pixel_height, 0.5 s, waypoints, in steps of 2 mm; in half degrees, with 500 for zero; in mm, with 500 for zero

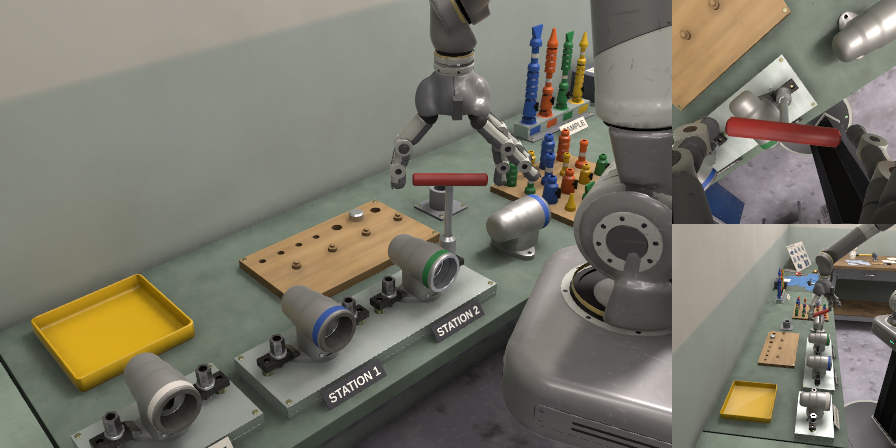R 159 528 1047, 0 100 0, 100 0 -2, 140, tips 0 -83 175, 30 125 156, 0 81 178, -30 125 156. Camera 1567, -2 50 86, 100 5 0

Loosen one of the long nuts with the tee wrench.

R450172521500509500491t500505500i500501500m500495500r500501500
